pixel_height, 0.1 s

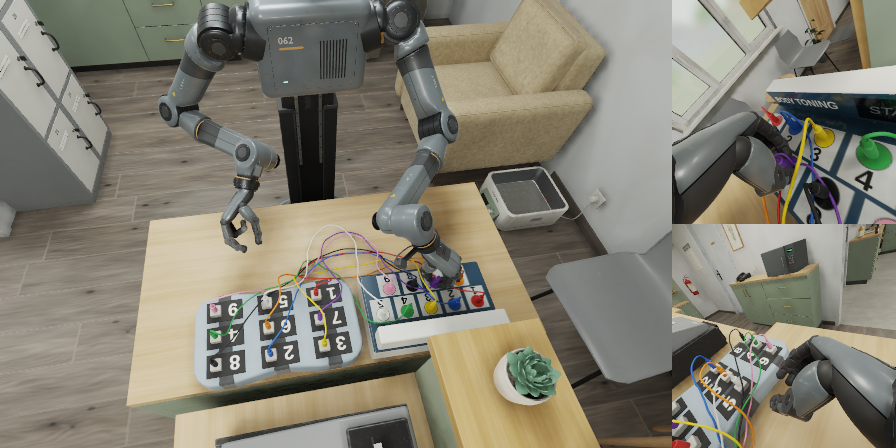R -196 801 457, 44 65 -62, -88 15 -46, 24, tips 17 27 124, 25 67 124, 6 67 125, -13 40 67. L 278 851 384, 1 100 1, -93 0 36, 16, tips 17 -32 123, 25 -63 124, 6 -65 124, -13 -40 65. Base. Camera 945, 2 84 54, 100 -3 0

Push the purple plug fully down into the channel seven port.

R249242144500500500499t500500500i500500500m500501500r500500500 L435279095500500500512t500506501i501494501m500498501r500500502 B500500500
